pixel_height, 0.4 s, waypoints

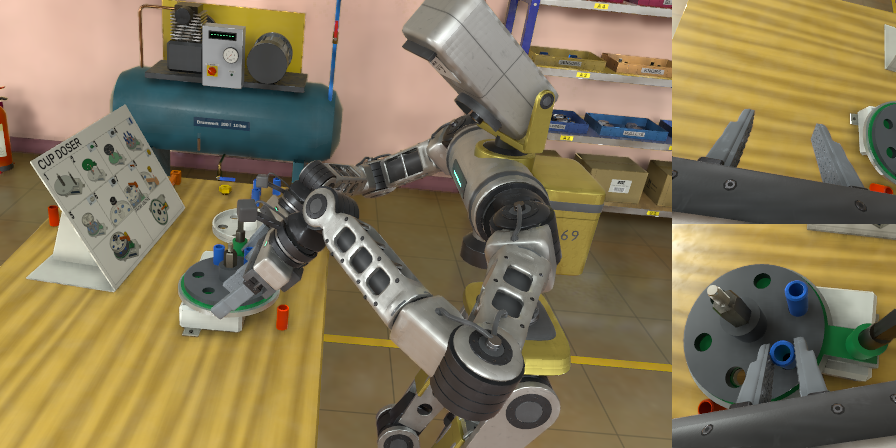R -119 650 1166, -61 76 -23, -36 0 93, 22. L -112 519 795, -67 74 6, 9 0 100, 60. Base. Camera 761, 4 44 90, 100 -9 0

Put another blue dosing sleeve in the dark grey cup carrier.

R250252109500499500495 B500500500
